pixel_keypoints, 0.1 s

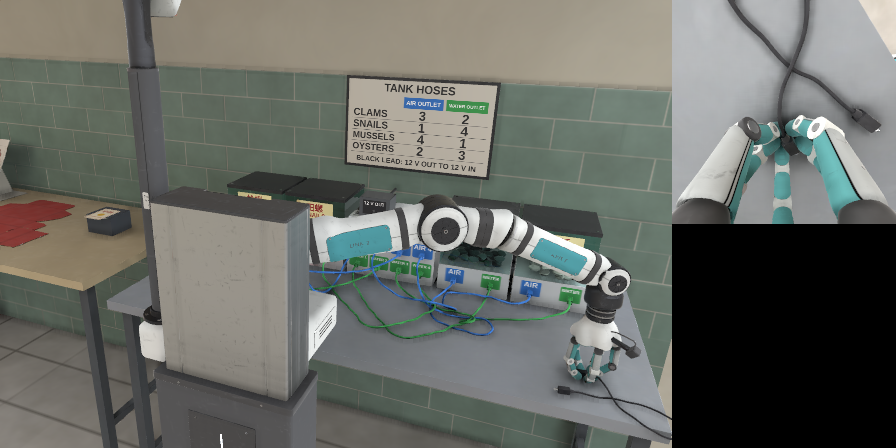R 592 351 1241, -2 94 34, -85 -20 48, 19, tips 0 -14 146, 16 -5 147, 14 16 147, -12 12 147, -12 -4 145. Base. Camera 751, 2 -94 -34

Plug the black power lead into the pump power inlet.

R758655500753723504743719497t500517490i477507484m482478484r517481484l518506487 B500500500
